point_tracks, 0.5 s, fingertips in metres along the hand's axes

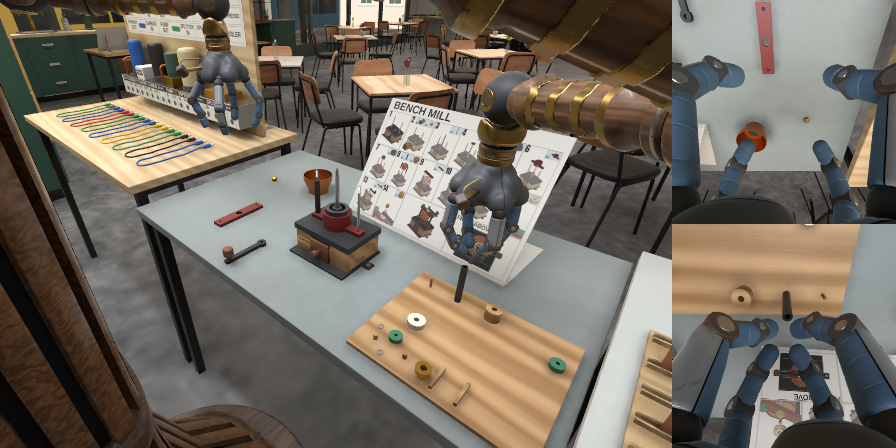R 271 45 733, 0 85 52, -5 -52 85, 24, tips 0 -22 179, 22 0 179, 0 22 179, -22 0 179. L -294 -285 1038, 0 85 52, -100 3 -4, 115, tips 0 67 179, 67 0 179, 0 -67 179, -67 0 179. Base. Camera 1343, 0 -85 -52
0: (486.2, 191.1, 0.671)
1: (477.5, 252.8, 0.714)
2: (469.2, 239.7, 0.752)
3 thumb: (0.000, -0.022, 0.179)
4 index: (0.022, 0.000, 0.179)
5 middle: (0.000, 0.022, 0.179)
6 ring: (-0.022, 0.000, 0.179)
10: (221.9, 74.1, 0.975)
11: (204.3, 120.5, 1.035)
12: (253.3, 119.6, 1.040)
13 thumb: (0.000, 0.067, 0.179)
14 index: (0.067, 0.000, 0.179)
15 middle: (0.000, -0.067, 0.179)
16 ring: (-0.067, 0.000, 0.179)
base: (0.000, 0.000, 0.000)

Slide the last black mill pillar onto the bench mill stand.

0: (475.6, 217.1, 0.690)
1: (468.2, 276.4, 0.732)
2: (459.8, 261.0, 0.774)
3 thumb: (0.000, -0.025, 0.179)
4 index: (0.025, 0.000, 0.179)
5 middle: (0.000, 0.024, 0.179)
6 ring: (-0.024, 0.000, 0.179)
10: (221.8, 74.0, 0.975)
11: (204.1, 120.4, 1.034)
12: (253.3, 119.5, 1.040)
14 index: (0.068, 0.000, 0.179)
15 middle: (0.000, -0.068, 0.179)
